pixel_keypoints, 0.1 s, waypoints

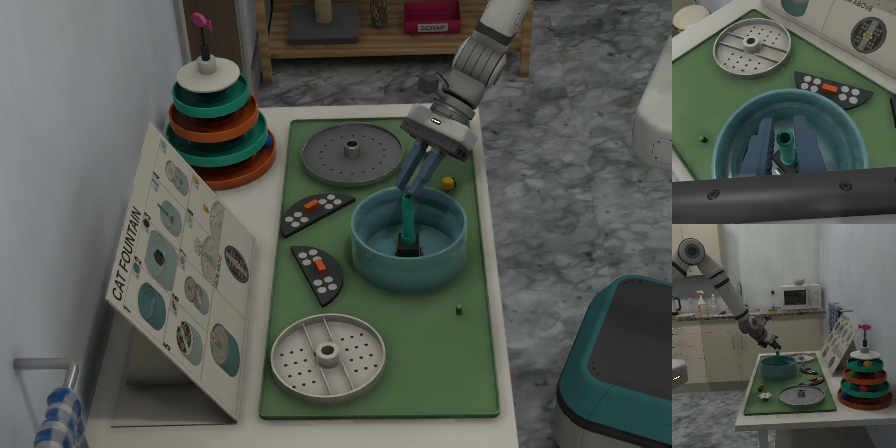R 115 -62 1771, -50 87 -1, -72 -41 56, 18. Camera 1241, -5 -77 -64

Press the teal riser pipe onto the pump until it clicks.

R608349502576451506566443500
